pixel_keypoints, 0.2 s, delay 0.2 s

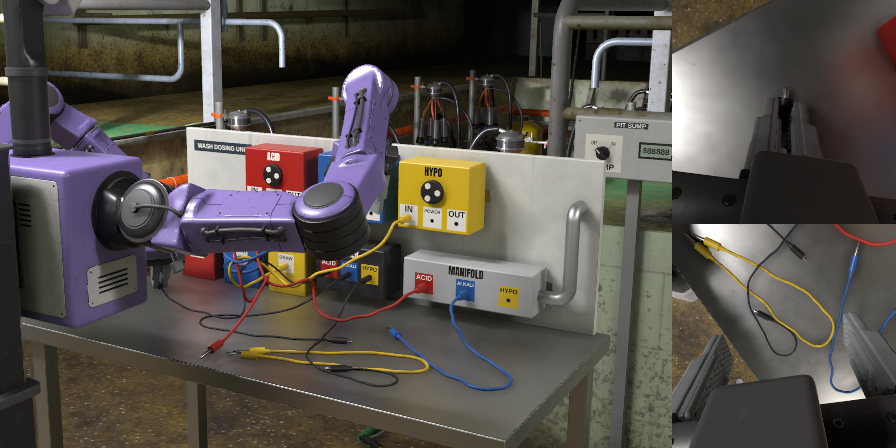R 30 -26 1656, -13 92 38, 78 -14 61, 94. L -397 127 2144, -18 72 67, 94 -7 34, 11. Base. Camera 610, 0 -98 -22

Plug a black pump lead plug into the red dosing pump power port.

R526379500 L325491491327548490318550492 B500500500
